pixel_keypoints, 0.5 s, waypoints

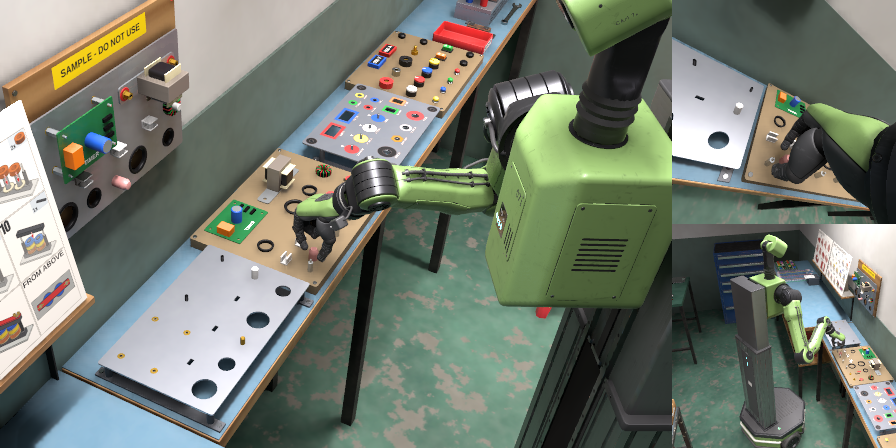R -42 45 1459, -8 77 63, -75 -46 47, 14, tips 15 26 125, 15 67 125, 6 44 75, -10 40 67. Base. Camera 1011, 8 -77 -63

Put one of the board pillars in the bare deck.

R478477510481559511468548508t500500500i500500500m500500500r500500500 B500500500
